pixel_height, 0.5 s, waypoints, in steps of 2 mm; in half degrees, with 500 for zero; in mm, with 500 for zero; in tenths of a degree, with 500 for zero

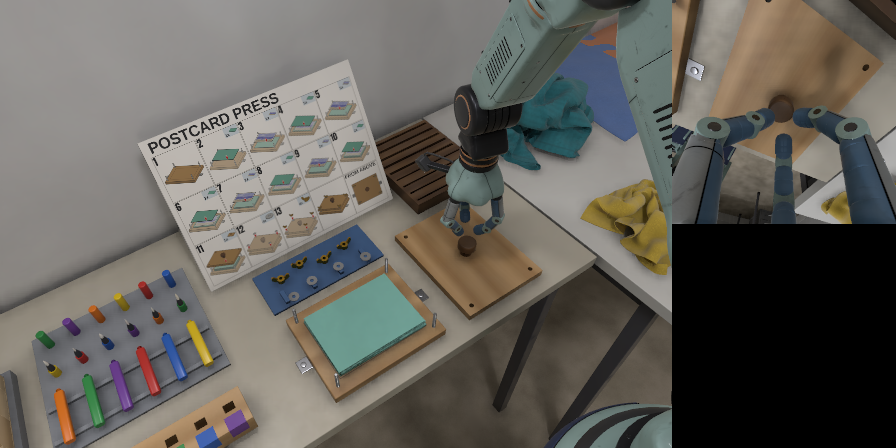R 181 690 596, 1 100 -1, 85 0 52, 22, tips 0 -19 146, 16 9 146, -16 9 146. Base. Camera 1559, -6 75 66, 100 8 0

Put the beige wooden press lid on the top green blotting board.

R467223434500500500524t500487500i511507500m489507500 B500500500
